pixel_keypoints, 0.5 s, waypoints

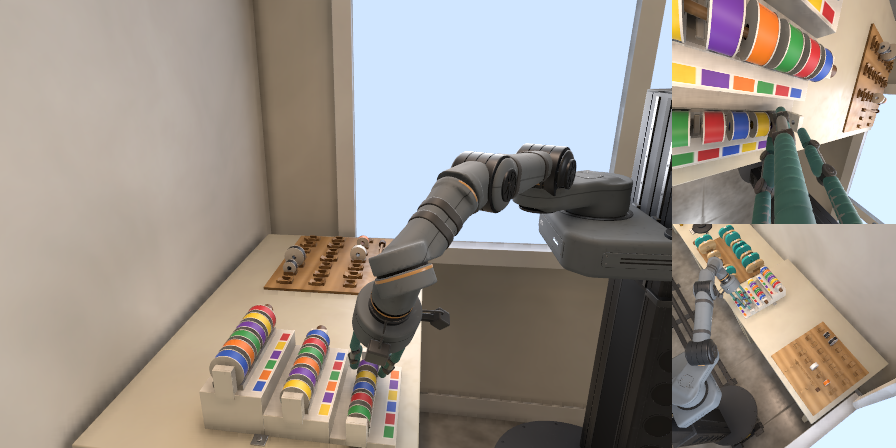R 63 246 840, -8 63 78, -70 -59 40, 44. Base. Camera 556, -3 -95 -32

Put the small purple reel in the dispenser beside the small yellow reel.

R544660502546721503522686500 B500500500
